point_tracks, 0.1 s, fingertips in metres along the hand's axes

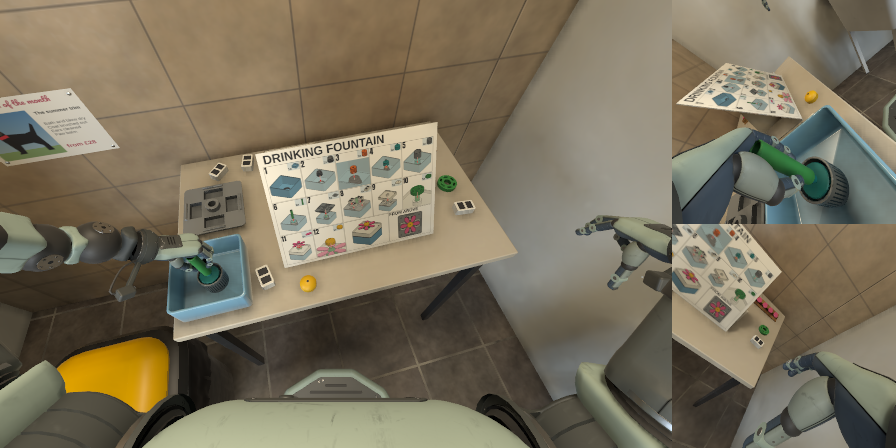R 445 54 488, 0 54 84, 0 -84 54, 81, tips 13 -11 103, 20 89 104, 5 90 105, -8 34 56. L -305 92 649, 5 54 84, -87 44 -23, 12, tips 14 -27 104, 20 -53 105, 5 -49 103, -8 -36 47. Base. Head 0 57. Camera 700, 0 -54 -84
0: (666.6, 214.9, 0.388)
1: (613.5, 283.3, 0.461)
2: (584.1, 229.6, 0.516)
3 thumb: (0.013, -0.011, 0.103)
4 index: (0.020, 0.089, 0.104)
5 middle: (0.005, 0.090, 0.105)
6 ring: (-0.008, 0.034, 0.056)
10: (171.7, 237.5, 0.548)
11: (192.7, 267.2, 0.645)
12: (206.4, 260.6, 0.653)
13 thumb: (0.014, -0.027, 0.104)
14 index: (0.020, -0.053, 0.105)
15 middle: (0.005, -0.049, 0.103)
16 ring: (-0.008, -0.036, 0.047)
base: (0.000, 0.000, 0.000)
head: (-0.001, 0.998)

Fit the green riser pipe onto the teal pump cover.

0: (666.1, 214.5, 0.388)
1: (613.1, 283.0, 0.462)
2: (583.8, 229.3, 0.516)
3 thumb: (0.013, -0.010, 0.103)
4 index: (0.019, 0.089, 0.104)
6 ring: (-0.009, 0.034, 0.056)
10: (172.8, 239.7, 0.555)
11: (196.4, 267.6, 0.654)
12: (205.0, 263.4, 0.658)
13 thumb: (0.016, -0.042, 0.099)
14 index: (0.018, -0.042, 0.101)
15 middle: (0.004, -0.047, 0.102)
head: (-0.003, 0.997)
